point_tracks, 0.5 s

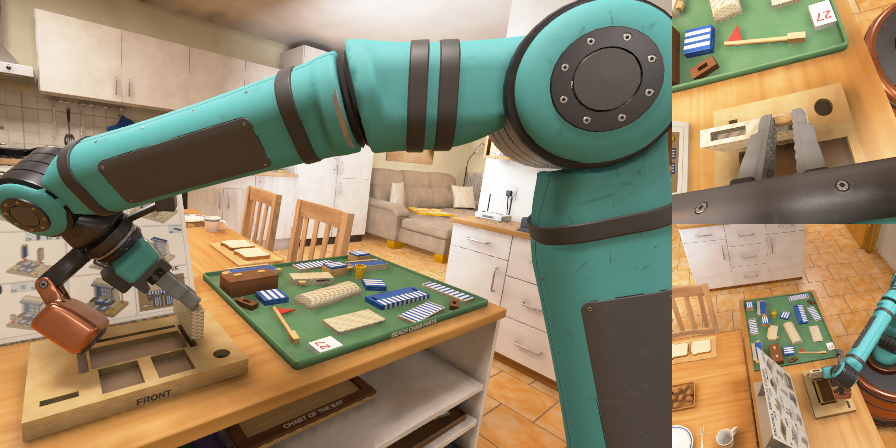R -226 110 549, 49 66 56, 60 21 -77, 17. Base. Camera 1136, 9 -98 -18
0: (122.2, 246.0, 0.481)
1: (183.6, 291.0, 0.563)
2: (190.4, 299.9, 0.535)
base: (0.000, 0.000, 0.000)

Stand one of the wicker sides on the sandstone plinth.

0: (122.0, 247.6, 0.482)
1: (184.9, 294.6, 0.557)
2: (188.7, 299.4, 0.541)
